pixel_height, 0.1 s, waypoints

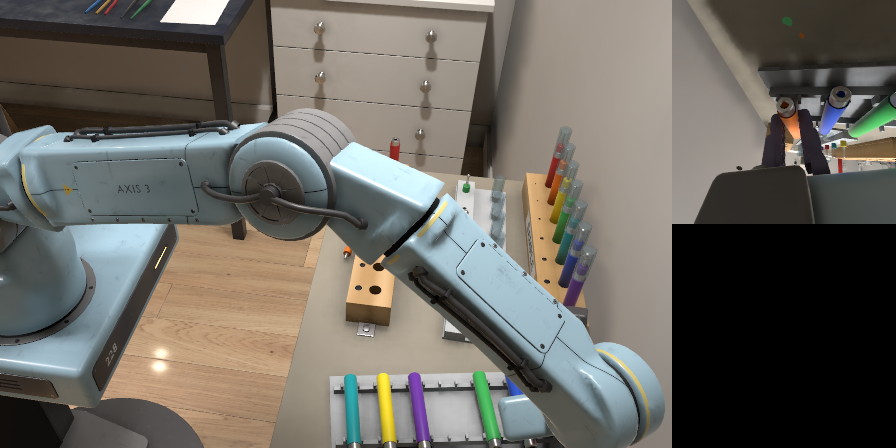R 266 643 394, 20 87 46, -97 24 -3, 15. Camera 684, 0 67 74, 100 -1 0

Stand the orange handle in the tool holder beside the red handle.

R561407051499499500486
